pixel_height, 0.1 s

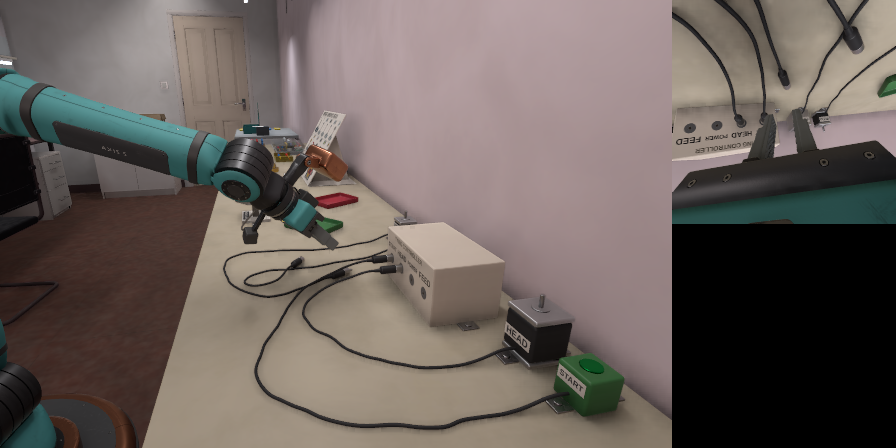R -21 276 721, 60 71 38, -54 0 84, 24. Camera 369, 0 32 95, 100 1 0

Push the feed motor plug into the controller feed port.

R318240093500494500500
